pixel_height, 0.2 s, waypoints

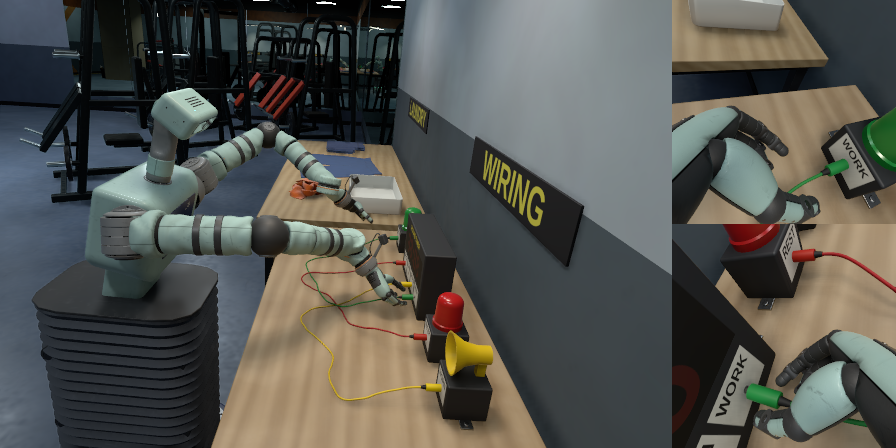R 214 609 1078, 80 50 32, 3 50 -86, 17, tips 13 18 105, 13 60 105, 5 36 63. L 151 552 1497, 76 55 -33, -10 -41 -91, 30, tips 13 -10 104, 12 -68 105, 6 -36 62. Base. Camera 652, 2 36 93, 100 -6 0

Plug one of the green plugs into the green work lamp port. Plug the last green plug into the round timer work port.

R402295043500504502499t501500500i500501501m500500500 L369219102500500500501t500500500i500500500m500500501 B500500500
